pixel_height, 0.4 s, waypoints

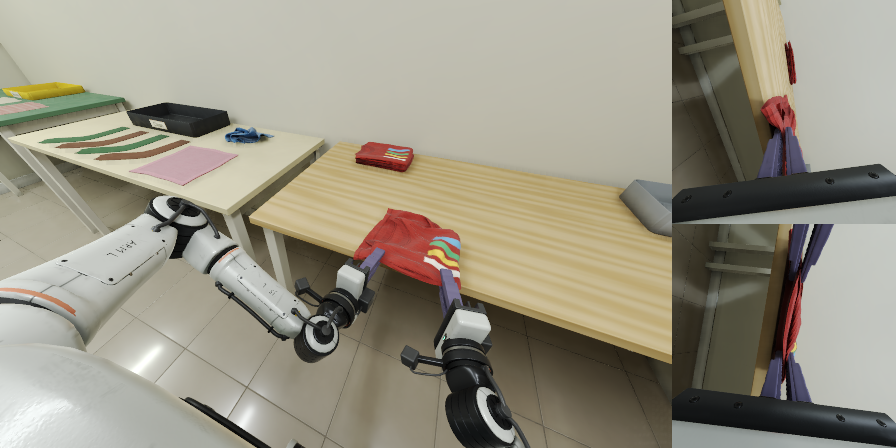R 246 423 316, 22 12 97, 3 -99 12, 8. L 104 423 381, 53 15 83, 7 -99 13, 7. Base. Head 24 40. Camera 449, 0 64 76, 100 0 0

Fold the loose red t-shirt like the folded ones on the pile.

R444279022502500499499 L376257021502499499493 B500500500
